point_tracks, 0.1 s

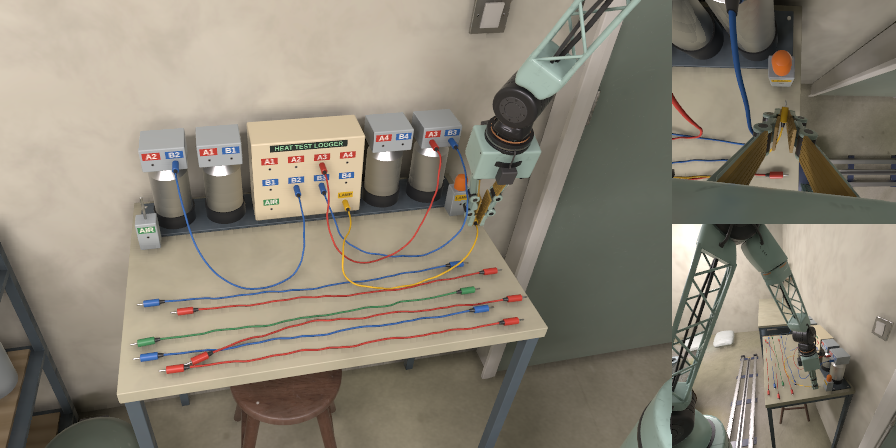R 320 -21 1287, -6 61 79, 99 -3 9, 12. Base. Camera 847, 4 -77 -63
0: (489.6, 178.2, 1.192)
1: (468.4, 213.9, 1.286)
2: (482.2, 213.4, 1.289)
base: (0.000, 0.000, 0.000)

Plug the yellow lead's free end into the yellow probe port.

0: (487.0, 177.0, 1.201)
1: (467.7, 212.8, 1.293)
2: (475.9, 212.0, 1.297)
